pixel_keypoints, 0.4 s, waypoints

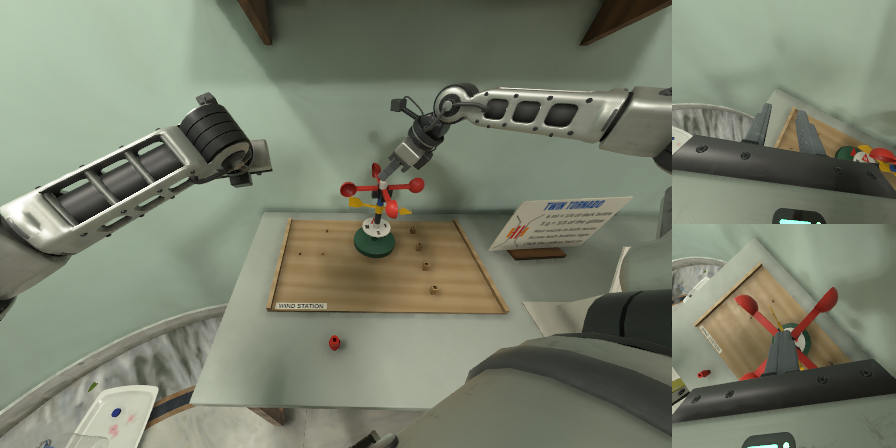R 120 -123 559, -44 43 79, 51 -60 62, 0. L -193 -115 487, -21 -3 98, 96 -19 20, 35. Base. Head -26 43. Camera 548, 0 -73 -68

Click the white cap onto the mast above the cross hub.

R581373509545428506548422506 L399398510424417508399423508 B500500500
